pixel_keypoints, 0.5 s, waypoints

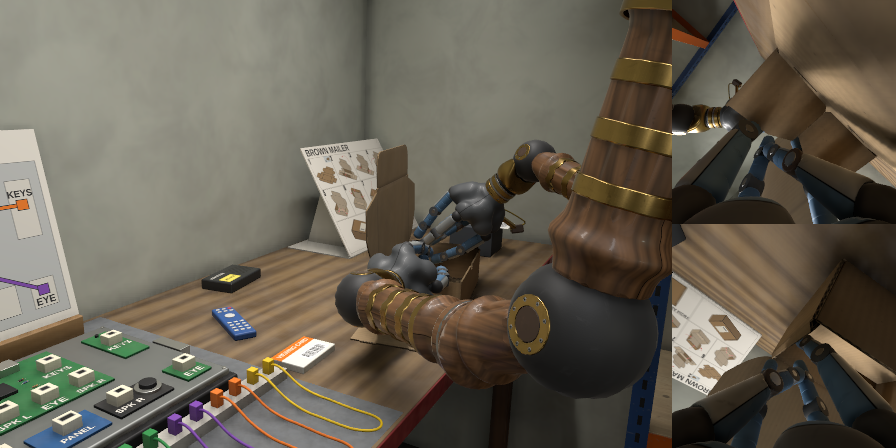R 215 40 1274, -60 57 56, -61 12 -78, 0, tips 0 27 160, 32 6 189, -1 37 191, -33 3 190. L 166 93 1094, 45 -6 89, -8 99 10, 0, tips 0 -28 161, 28 -5 188, -1 -36 190, -34 -3 189. Base. Camera 401, 1 -98 -22

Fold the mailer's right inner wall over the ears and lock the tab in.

R633477500598525500591524502t500501499i492476497m500495499r500500500 L563604501585592500586577499t500498498i511523502m500502500r495526500 B500500500
